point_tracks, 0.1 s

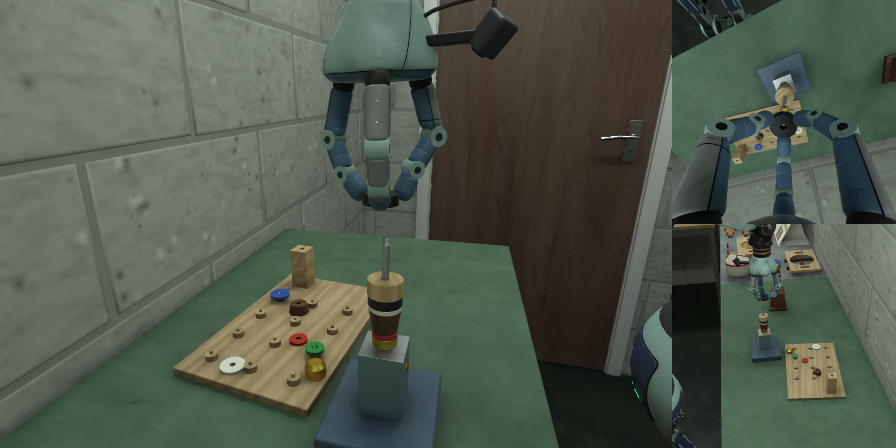R 39 -32 356, 3 95 30, -93 14 -33, 27, tips 0 -22 146, 19 10 146, -19 11 146. Base. Camera 1190, -2 -95 -30
0: (379.3, 39.1, 0.319)
1: (402.8, 184.2, 0.364)
2: (354.8, 190.1, 0.348)
3: (0.000, -0.022, 0.146)
4: (0.019, 0.010, 0.146)
5: (-0.019, 0.011, 0.146)
base: (0.000, 0.000, 0.000)

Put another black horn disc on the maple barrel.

0: (379.8, 58.4, 0.320)
1: (398.8, 201.2, 0.362)
2: (366.1, 206.5, 0.351)
3: (0.000, -0.014, 0.143)
4: (0.009, 0.005, 0.142)
5: (-0.010, 0.005, 0.141)
